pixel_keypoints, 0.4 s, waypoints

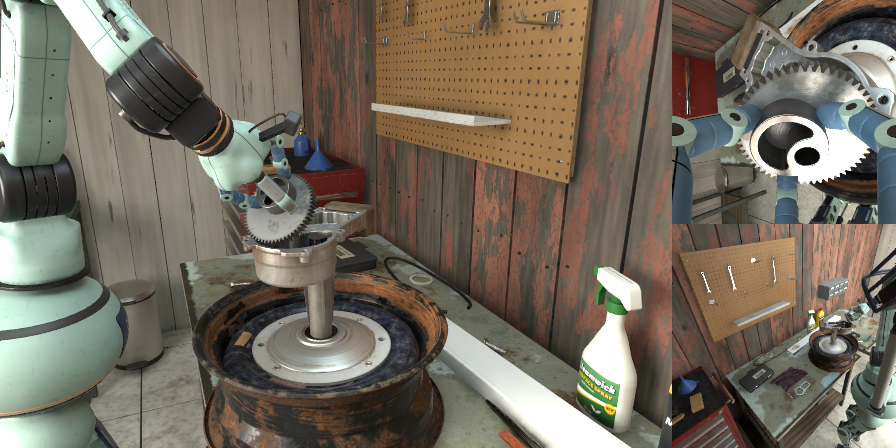R -86 -49 738, 41 38 83, -30 91 -28, 48, tips 0 -27 145, 27 19 146, -29 20 146. Base. Camera 610, -3 -95 -30

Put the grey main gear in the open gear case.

R419366568458442542441478530t499520491i460480474m543478472 B500500500
